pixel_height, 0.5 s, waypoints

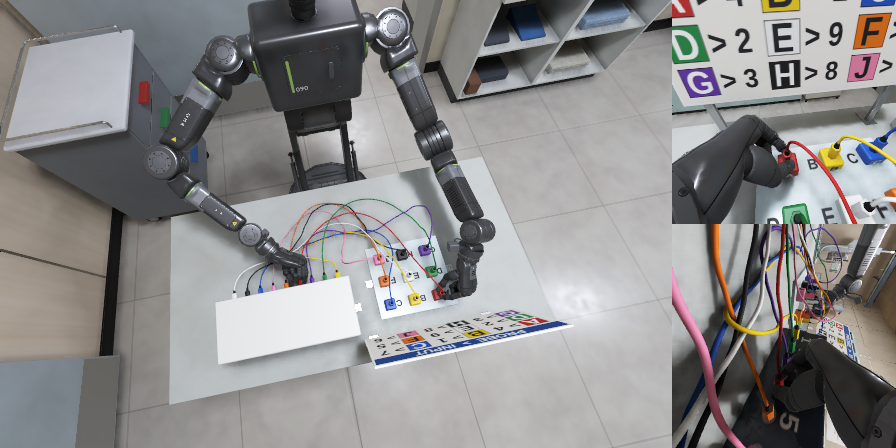R -159 955 166, 17 55 -82, 98 0 20, 1, tips 18 35 124, 16 57 125, 7 45 64, -10 43 56, -22 41 51. L 282 951 139, -51 83 -21, -36 2 93, 0, tips 16 -37 123, 16 -58 126, 6 -45 63, -10 -43 56, -22 -42 51. Base. Camera 1003, -4 93 36, 100 5 0

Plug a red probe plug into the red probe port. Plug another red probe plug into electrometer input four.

R298289051499501500499t503539478i508463477m500500500r500499500l500500500 L439291032502500500500t505462479i509542475m500500499r500500500l500500500 B500500500
